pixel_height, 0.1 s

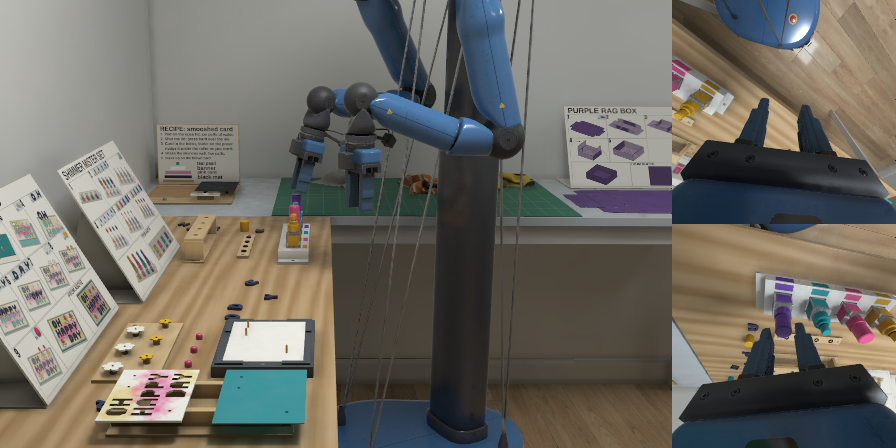R -91 402 2071, -25 96 -9, 35 0 -94, 30. L 53 377 1755, 0 100 0, 51 0 -86, 40. Base. Camera 536, 0 23 97, 100 -1 0

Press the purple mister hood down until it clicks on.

R296186134507500480500 L358203159 B500500500
